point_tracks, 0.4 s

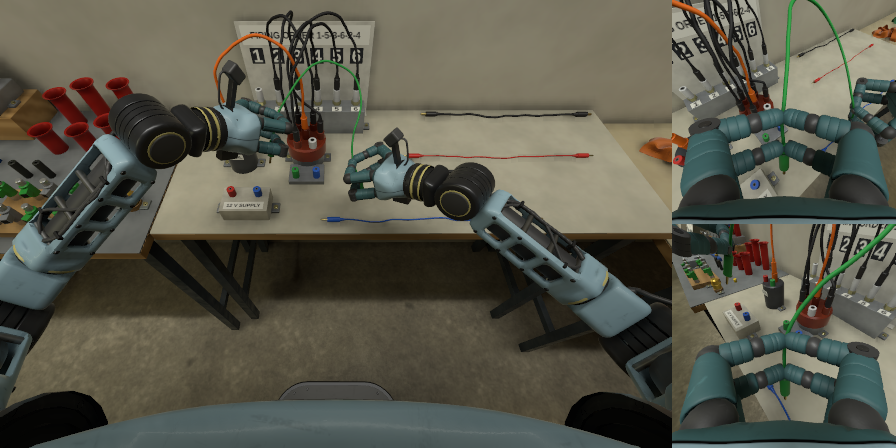R 28 -109 568, -74 -28 61, 61 -66 44, 0, tips 19 -5 110, 19 7 110, -19 6 110, -19 -5 110. L -100 -176 523, 56 -30 78, 77 53 -35, 0, tips 19 6 109, 19 -7 109, -19 -8 109, -19 8 109. Base. Head 0 57. Camera 572, 0 -54 -84
0: (403.7, 178.2, 0.494)
1: (346.3, 170.1, 0.563)
2: (352.3, 164.1, 0.572)
3: (0.019, -0.005, 0.110)
4: (0.019, 0.007, 0.110)
5: (-0.019, 0.006, 0.110)
6: (-0.019, -0.005, 0.110)
10: (222.3, 127.8, 0.430)
11: (283.4, 127.4, 0.520)
12: (275.5, 122.8, 0.527)
13: (0.019, 0.006, 0.109)
14: (0.019, -0.007, 0.109)
15: (-0.019, -0.008, 0.109)
16: (-0.019, 0.008, 0.109)
base: (0.000, 0.000, 0.000)
head: (0.002, 0.993)

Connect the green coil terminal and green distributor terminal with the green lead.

0: (388.0, 187.4, 0.562)
1: (337.0, 166.4, 0.610)
2: (343.0, 161.1, 0.619)
3: (0.019, 0.003, 0.103)
4: (0.019, -0.005, 0.100)
5: (-0.019, -0.006, 0.100)
6: (-0.019, 0.006, 0.101)
10: (219.3, 137.9, 0.482)
11: (269.0, 119.0, 0.564)
12: (260.6, 115.8, 0.569)
13: (0.019, 0.002, 0.107)
14: (0.019, -0.002, 0.106)
15: (-0.019, -0.004, 0.106)
16: (-0.019, 0.004, 0.106)
head: (-0.001, 0.993)
